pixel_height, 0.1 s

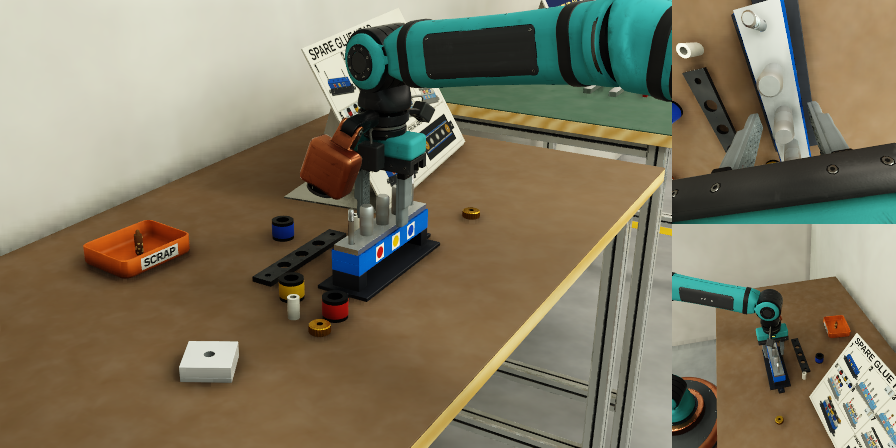R 61 489 1207, 0 100 0, 85 0 -53, 52. Camera 573, 0 39 92, 100 1 0

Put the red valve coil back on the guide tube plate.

R382182129
